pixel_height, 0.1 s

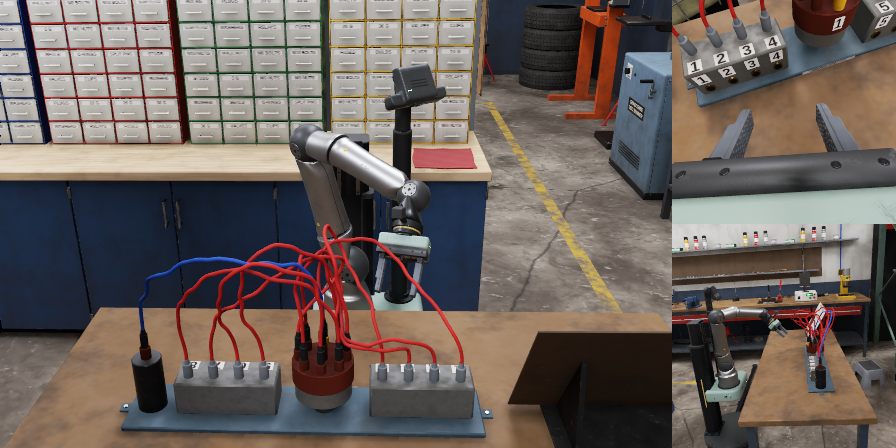R 118 751 1344, -22 69 -69, -95 0 31, 66. Base. Camera 917, -1 41 91, 100 2 0

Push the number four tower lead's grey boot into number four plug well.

R403274183499510501536 B500500500
